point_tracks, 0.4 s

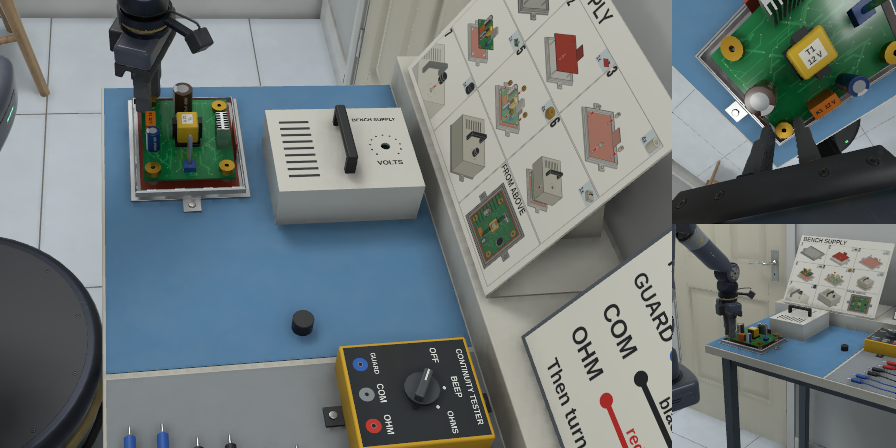R -261 -177 1250, -13 65 75, -20 72 -66, 26. Base. Camera 886, 13 -65 -74
0: (144.5, 24.8, 1.161)
1: (152.7, 85.2, 1.266)
2: (141.6, 105.9, 1.235)
base: (0.000, 0.000, 0.000)

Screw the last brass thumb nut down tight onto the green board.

0: (144.6, 25.1, 1.161)
1: (149.0, 90.9, 1.257)
2: (145.6, 100.4, 1.244)
